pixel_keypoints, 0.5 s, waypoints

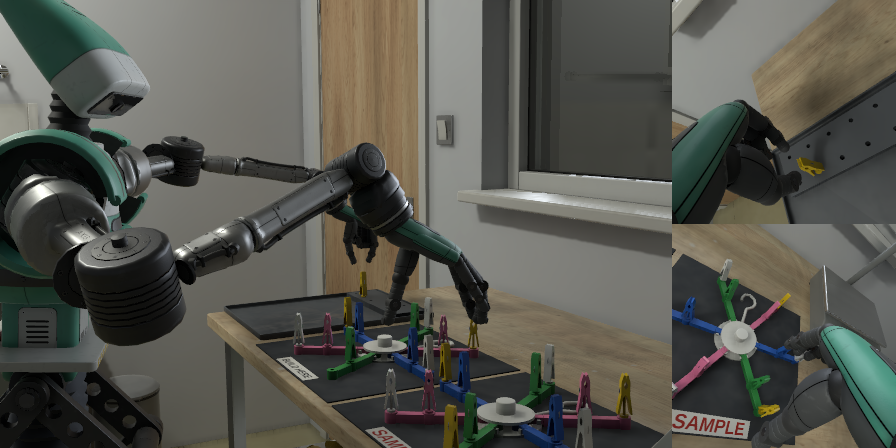R 127 119 1047, 2 99 13, 99 -3 15, 96, tips 15 -12 123, 21 106 124, 4 106 125, -13 107 122, -28 104 102. L 61 82 1917, 3 99 13, -91 7 -40, 14, tips 15 -27 125, 15 -67 125, 7 -44 74, -10 -40 66, -22 -39 60. Base. Camera 441, -2 -99 -13

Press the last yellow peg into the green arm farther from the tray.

R594499500 L524481501520555501530553500t500500500i500500500m500500500r500500500l501500499 B500500500
